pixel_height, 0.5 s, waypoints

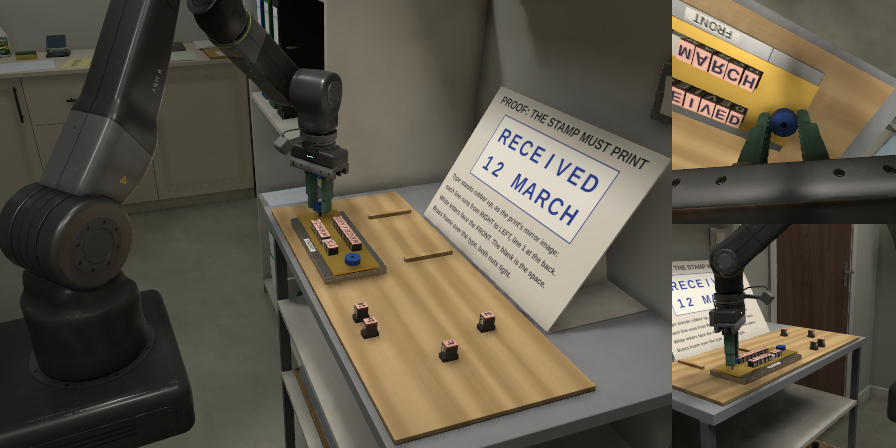R -33 496 1040, 0 100 0, -76 0 66, 26. Base. Camera 554, 0 46 89, 100 0 0

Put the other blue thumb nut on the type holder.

R319207049500501500490 B500499500
